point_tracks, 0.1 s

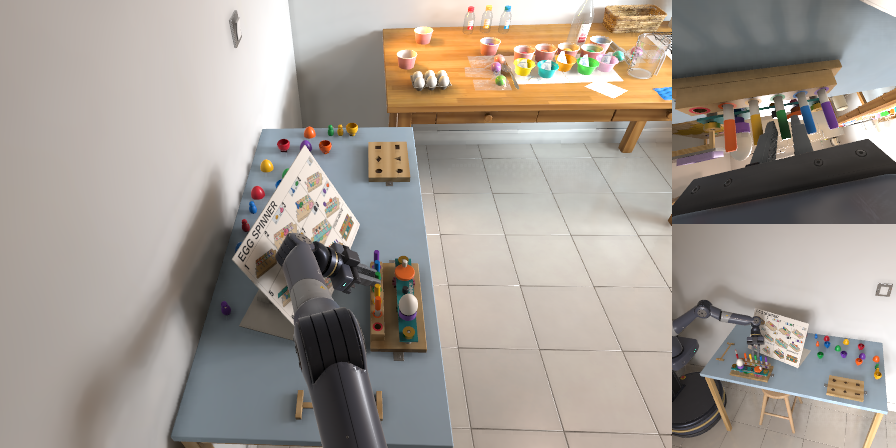R 89 129 1098, 79 30 54, -23 -67 71, 22. Base. Camera 957, -5 -71 -70
0: (332.3, 263.9, 1.034)
1: (374.1, 283.1, 1.083)
2: (369.3, 270.1, 1.113)
base: (0.000, 0.000, 0.000)

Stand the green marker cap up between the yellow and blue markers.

0: (332.3, 263.9, 1.033)
1: (374.1, 283.1, 1.082)
2: (369.3, 270.2, 1.112)
